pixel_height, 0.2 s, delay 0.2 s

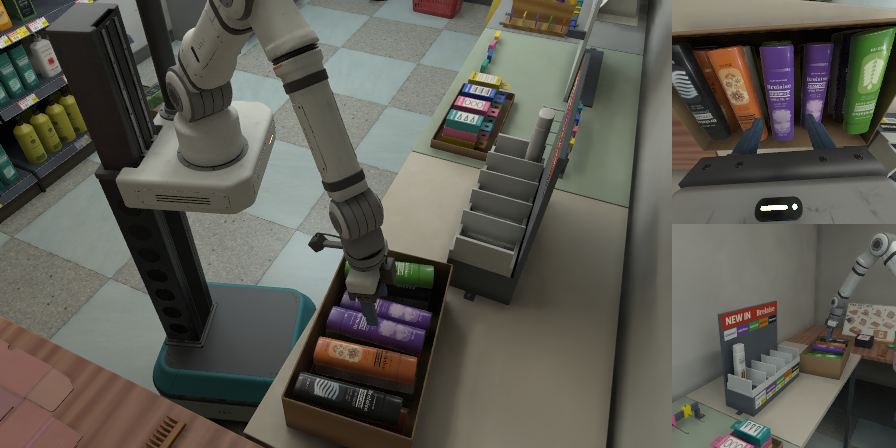R 68 769 561, 18 98 -7, 29 1 96, 60. Base. Camera 937, -1 71 71, 100 1 0

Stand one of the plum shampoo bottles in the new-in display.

R372309158503504502500 B500500500
